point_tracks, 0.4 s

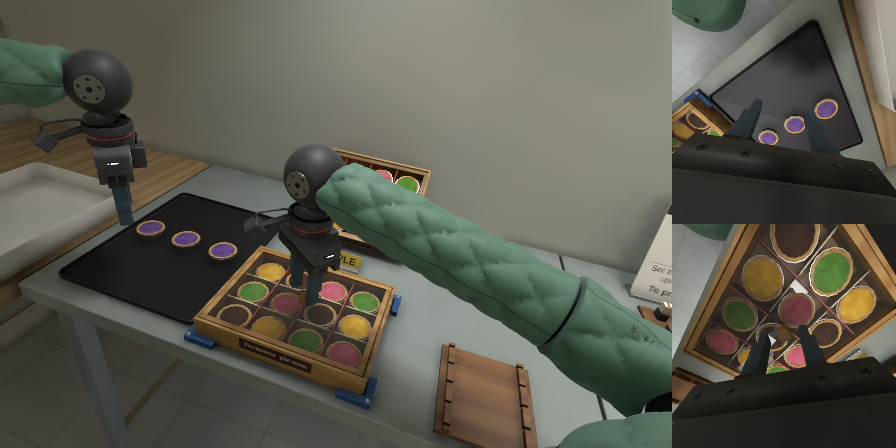R -53 108 647, -12 84 53, -56 -50 67, 40. L -362 -29 665, -11 84 54, -43 -53 73, 60. Camera 513, 11 -84 -53
0: (309.0, 227.8, 0.584)
1: (312.3, 298.9, 0.627)
2: (294.4, 277.2, 0.667)
10: (110.3, 139.8, 0.601)
11: (123.7, 195.3, 0.694)
12: (125.2, 218.5, 0.635)

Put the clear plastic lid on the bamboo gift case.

0: (342.1, 192.4, 0.528)
1: (343.3, 273.2, 0.571)
2: (321.7, 251.1, 0.611)
10: (110.3, 139.8, 0.600)
11: (123.7, 195.3, 0.694)
12: (125.1, 218.4, 0.635)
